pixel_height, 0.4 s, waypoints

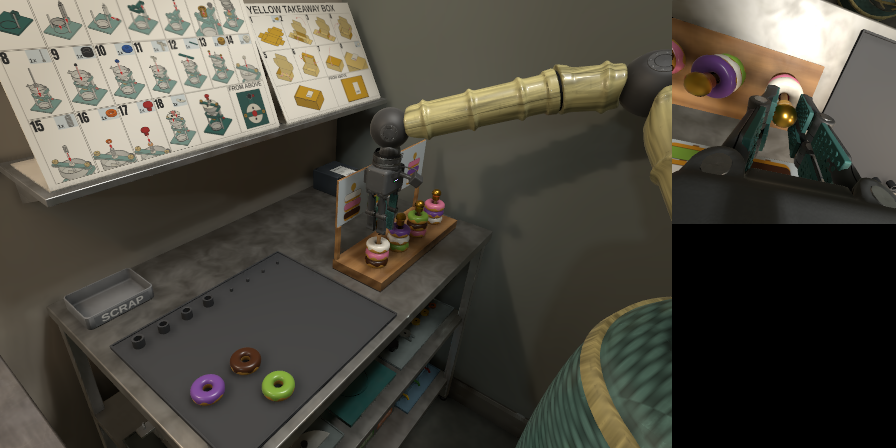R 126 498 896, 0 100 -1, -63 -1 -77, 23. Base. Camera 647, 2 49 87, 100 -4 0

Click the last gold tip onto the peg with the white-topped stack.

R379230124500500500477 B500500500
